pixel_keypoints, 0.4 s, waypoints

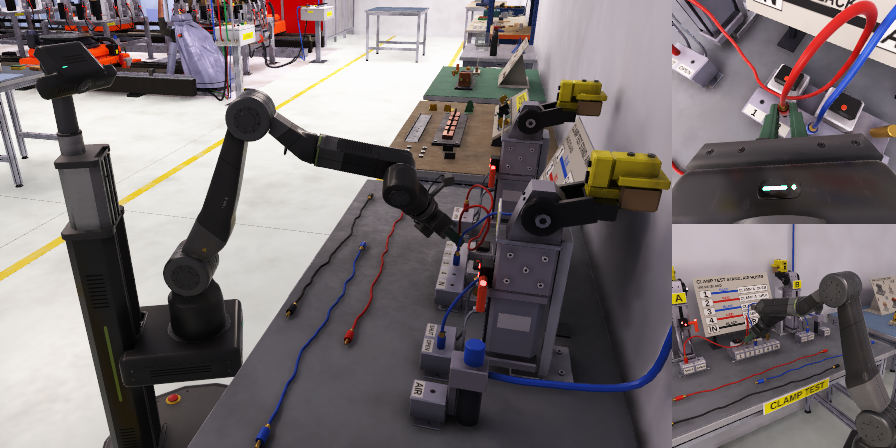R 295 37 1368, 67 54 50, 33 39 -86, 14. Base. Camera 1548, -1 -91 -42

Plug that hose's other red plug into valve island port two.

R591487505615527501619531510 B500500500
